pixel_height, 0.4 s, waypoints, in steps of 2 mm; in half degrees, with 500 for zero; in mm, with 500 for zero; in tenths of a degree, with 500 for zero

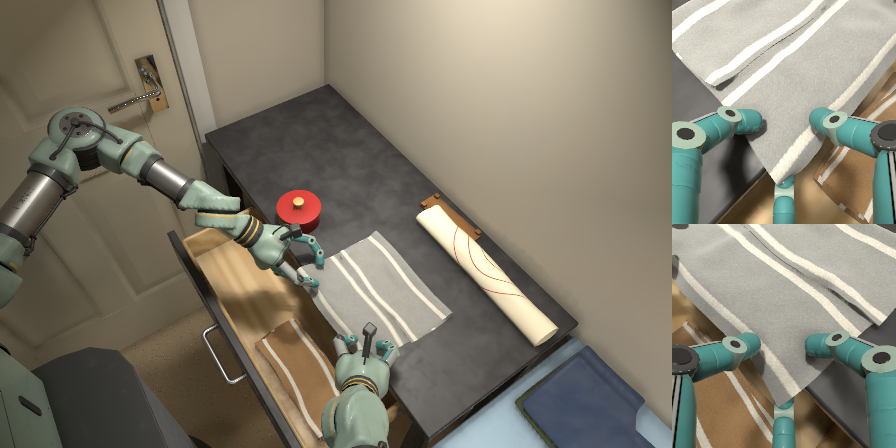R 70 882 372, 13 67 73, 79 38 -49, 40, tips 0 -30 145, 24 14 145, -24 14 145. L -37 884 541, 72 67 -14, 16 -36 -92, 46, tips 0 31 146, 24 -14 145, -30 -17 146. Base. Camera 1732, 1 80 60, 100 -2 0

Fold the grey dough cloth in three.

R364351426500500500495t500503500i497498500m504497500 L307272425500500500480t500491498i489506496m515508495 B500500500
